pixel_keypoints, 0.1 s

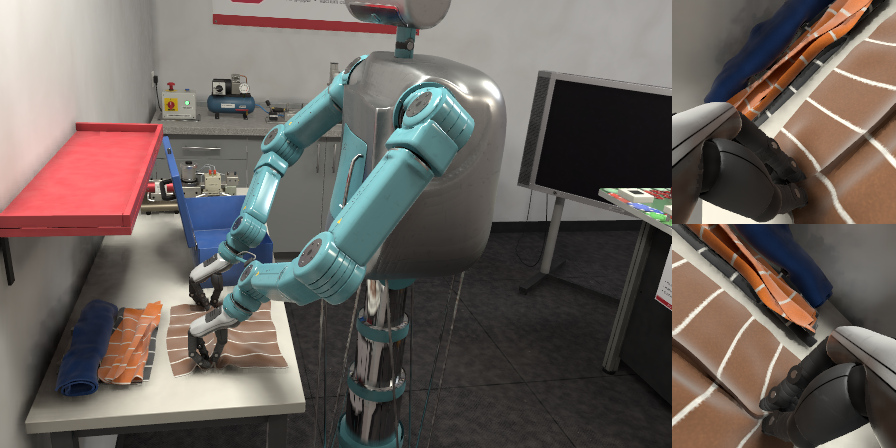R -326 203 1461, -6 93 36, -98 1 -19, 0, tips 13 35 125, 24 44 123, 4 50 125. L -274 292 1250, -7 92 38, 98 0 19, 0, tips 15 -37 125, 23 -50 125, 4 -48 123. Base. Camera 768, 6 -93 -37

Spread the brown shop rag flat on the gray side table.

R369557503374621503366621503t505523491i495490496m501494496 L372631501377703500368704500t502478492i497514494m500503498 B500500500
